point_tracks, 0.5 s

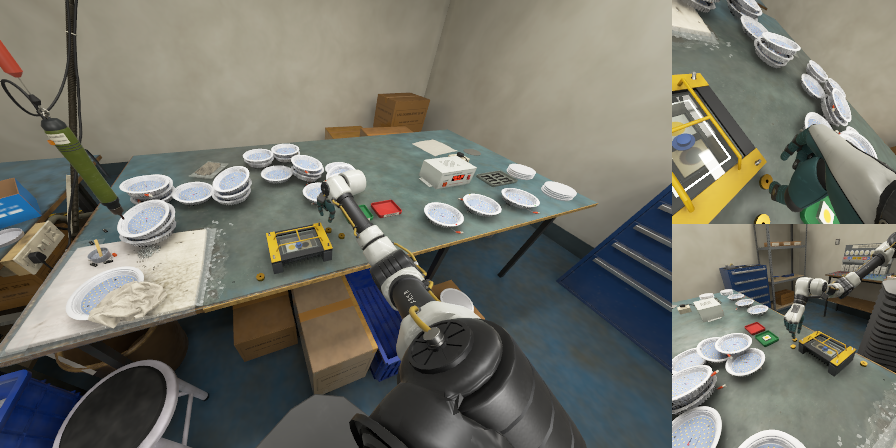R -39 -30 866, -4 75 66, -64 -53 56, 20, tips 15 22 124, 15 72 125, 6 43 74, -10 40 66, -22 39 60. Base. Head -45 38. Camera 643, 5 -75 -66
0: (325.5, 188.9, 0.786)
1: (328.2, 217.9, 0.855)
2: (321.8, 212.6, 0.877)
3: (0.015, 0.022, 0.124)
4: (0.015, 0.072, 0.125)
5: (0.006, 0.043, 0.074)
6: (-0.010, 0.040, 0.066)
7: (-0.022, 0.039, 0.060)
base: (0.000, 0.000, 0.000)
head: (-0.784, 0.662)

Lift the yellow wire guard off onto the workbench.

0: (306.5, 189.4, 0.711)
1: (311.6, 224.7, 0.765)
2: (303.9, 212.4, 0.814)
3: (0.015, 0.000, 0.124)
4: (0.015, 0.094, 0.126)
7: (-0.021, 0.039, 0.060)
